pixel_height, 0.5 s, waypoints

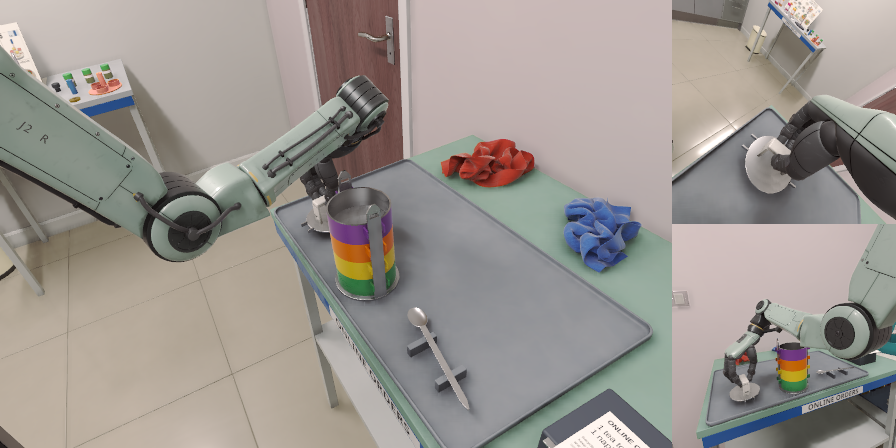R -89 525 781, 0 100 0, -64 0 76, 17, tips 21 37 148, 27 74 150, 6 73 149, -16 70 145. Base. Camera 604, -7 61 79, 99 12 0

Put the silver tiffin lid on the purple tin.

R318165156500534500485t500525492i500485495m500495498r500498499 B500500500
